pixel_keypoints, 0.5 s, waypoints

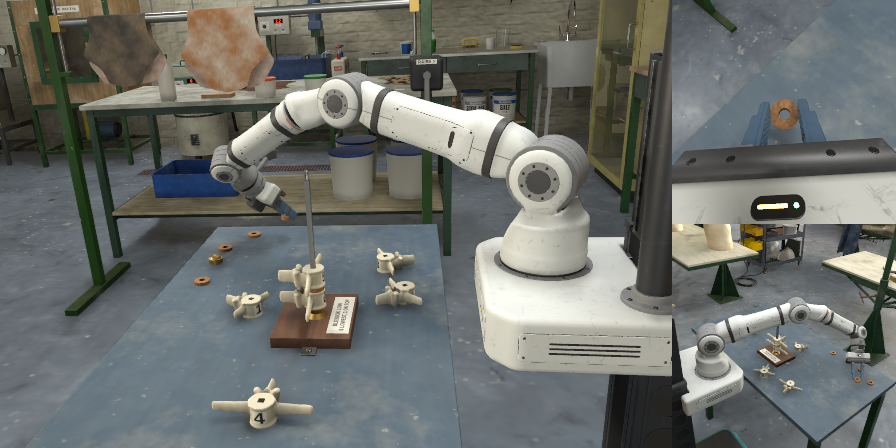R -125 -30 1562, 57 49 66, 65 22 -73, 31. Base. Camera 557, -6 -94 -33

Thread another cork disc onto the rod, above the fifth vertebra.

R412407398442448400447450414 B500500500
